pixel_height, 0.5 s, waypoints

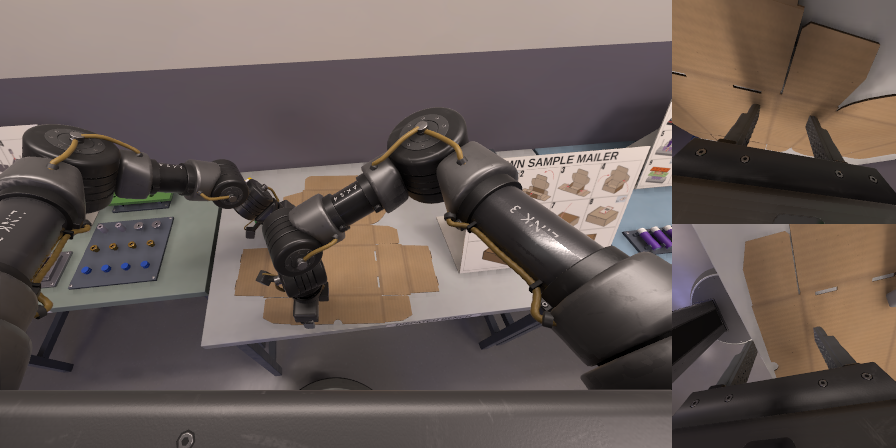R -61 645 226, 0 100 6, -3 -6 100, 80. L -84 669 425, 54 84 2, -3 0 100, 65. Base. Head 0 54. Camera 687, 0 81 58, 100 0 0

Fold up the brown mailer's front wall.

R302305039500500500500 L298239012500500501500 B500500500 E500498
